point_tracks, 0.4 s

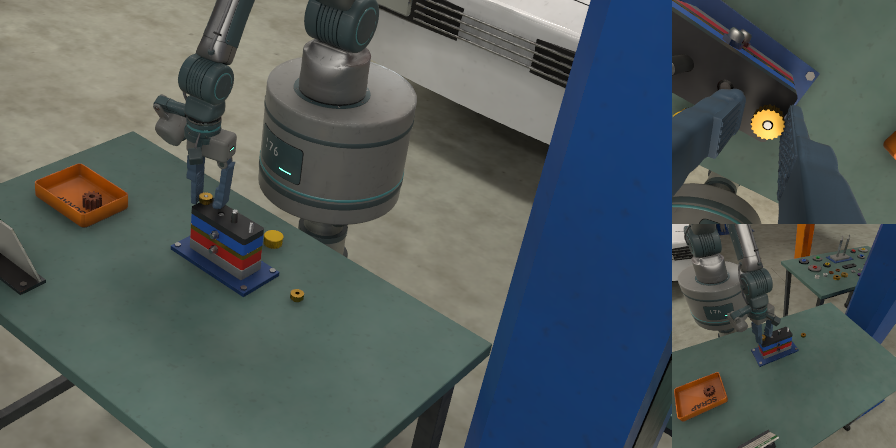R -261 -54 1892, -12 82 56, -92 -30 24, 33. Base. Camera 1170, 12 -82 -56
0: (201.9, 140.8, 1.824)
1: (211.4, 199.0, 1.886)
2: (186.6, 190.7, 1.899)
base: (0.000, 0.000, 0.000)

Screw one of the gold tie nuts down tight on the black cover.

0: (199.8, 142.6, 1.816)
1: (211.0, 195.9, 1.892)
2: (183.3, 197.8, 1.875)
